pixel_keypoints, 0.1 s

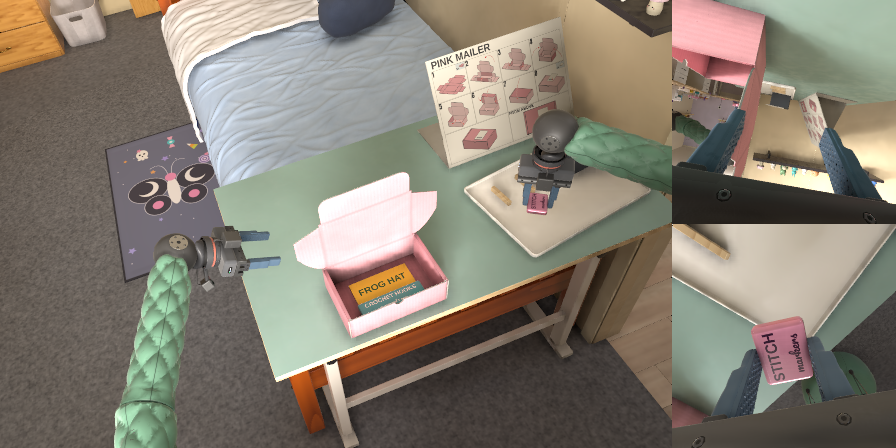R 467 -54 1303, 10 65 76, 96 13 -25, 44. L -150 55 1268, 87 -4 48, -38 -67 64, 70. Base. Camera 1129, -10 -65 -75

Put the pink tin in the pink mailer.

R685424488664481485689480492 L381540500 B500500500
